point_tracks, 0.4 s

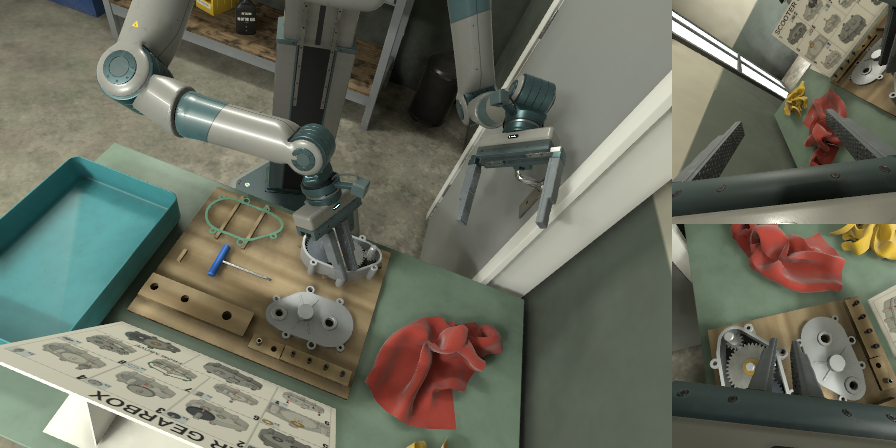R 20 89 795, 24 82 51, -66 53 -54, 21. L 282 -10 686, -34 90 -28, -68 -3 73, 128. Base. Camera 757, 18 -58 -79
0: (330.2, 217.8, 0.733)
1: (351.5, 261.7, 0.806)
2: (338.4, 273.7, 0.784)
10: (513.5, 157.8, 0.720)
11: (459.4, 216.2, 0.740)
12: (544.2, 218.1, 0.632)
base: (0.000, 0.000, 0.000)

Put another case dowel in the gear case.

0: (302.6, 230.4, 0.683)
1: (326.3, 278.3, 0.752)
2: (310.0, 290.1, 0.732)
